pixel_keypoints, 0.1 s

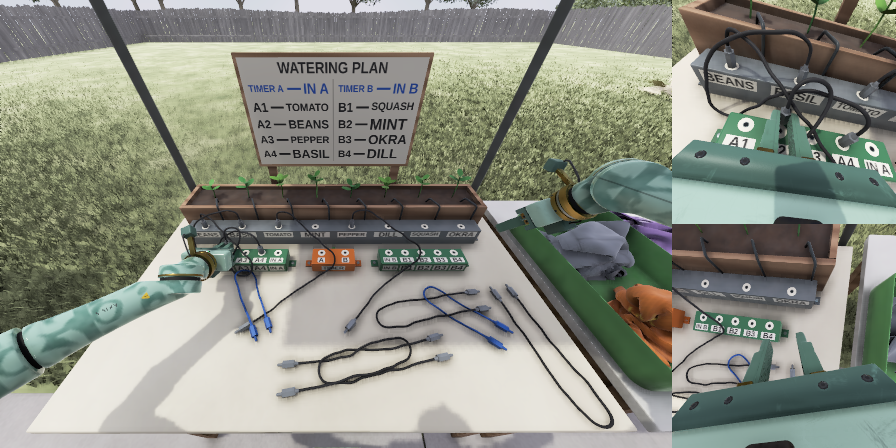R 425 2 550, -16 30 94, 94 -24 24, 34. L -326 68 666, -3 -23 97, 100 1 3, 13. Base. Head 0 43. Camera 574, 0 -73 -68

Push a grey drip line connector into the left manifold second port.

R725472501 L369558501395534501388534502 B500500500
